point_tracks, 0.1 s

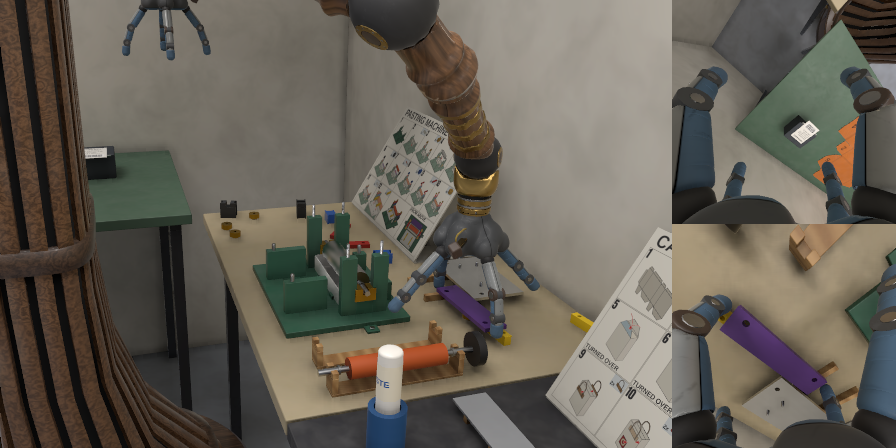R 241 147 1258, -1 94 33, -34 -31 89, 188, tips 0 -103 179, 145 0 158, 0 104 179, -146 0 158. L -473 -489 1898, -3 94 35, 31 34 -89, 195, tips 0 110 179, 110 0 179, 0 -110 179, -110 0 179. Base. Camera 605, 2 -94 -35
0: (469.8, 241.9, 1.218)
1: (495.5, 327.5, 1.165)
2: (438.4, 280.6, 1.350)
3: (0.000, -0.103, 0.179)
4: (0.145, 0.000, 0.158)
5: (0.000, 0.104, 0.179)
6: (-0.146, 0.000, 0.158)
10: (163.5, 3.6, 1.856)
11: (169.6, 53.0, 1.802)
12: (163.1, 44.4, 1.994)
13: (0.000, 0.110, 0.179)
14: (0.110, 0.000, 0.179)
15: (0.000, -0.110, 0.179)
16: (-0.110, 0.000, 0.179)
base: (0.000, 0.000, 0.000)

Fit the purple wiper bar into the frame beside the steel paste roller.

0: (468.2, 242.8, 1.217)
1: (493.8, 328.6, 1.164)
2: (436.9, 281.5, 1.348)
4: (0.146, 0.000, 0.158)
6: (-0.145, 0.000, 0.158)
10: (163.4, 3.5, 1.856)
11: (169.5, 53.0, 1.802)
12: (163.0, 44.4, 1.994)
